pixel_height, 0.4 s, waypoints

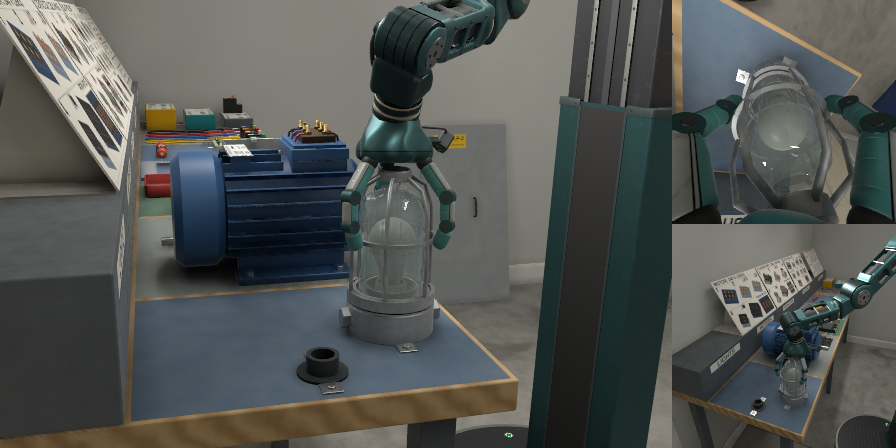R 76 259 877, 1 99 -17, 14 -17 -98, 104, tips 0 -60 153, 52 30 152, -52 30 152. Base. Camera 387, 0 27 96, 100 -2 0

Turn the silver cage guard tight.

R392233129499604499485t500511500i481489499m520488499 B499500500
